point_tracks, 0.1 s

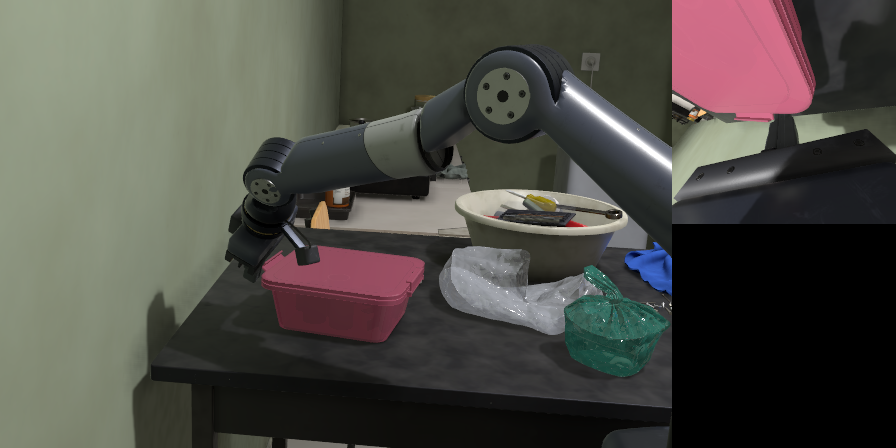R -123 70 1243, -21 61 76, -47 62 -63, 0. Camera 1206, 4 -97 -25
0: (263.7, 220.8, 1.152)
1: (255.1, 266.4, 1.249)
2: (247.9, 275.3, 1.237)

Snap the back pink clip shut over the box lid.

0: (265.9, 218.0, 1.150)
1: (257.2, 263.7, 1.248)
2: (249.8, 272.8, 1.235)
